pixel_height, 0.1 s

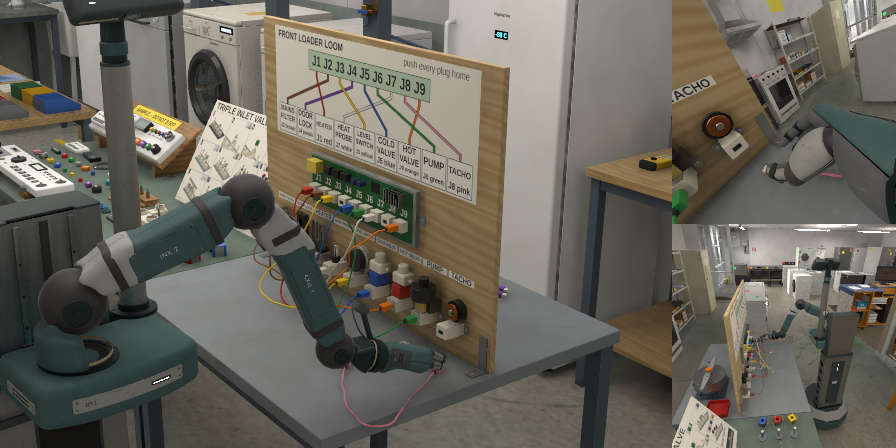R 187 944 1876, 44 42 79, 87 1 -49, 18, tips 15 24 124, 15 70 126, 6 43 75. Base. Camera 995, 0 33 94, 100 1 0

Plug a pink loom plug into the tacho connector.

R433366021500499501500i500500500m500500500 B500500500
